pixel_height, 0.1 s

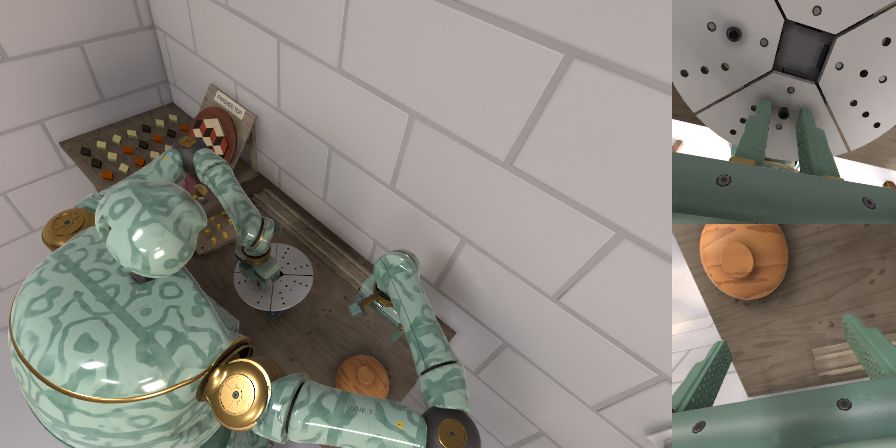R 180 800 411, 0 100 0, -72 0 69, 99. L -114 866 540, -1 100 0, 76 1 -66, 24. Base. Camera 992, 8 75 66, 99 -10 0

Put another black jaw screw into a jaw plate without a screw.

R376320192 L257277143500499500500 B500500500
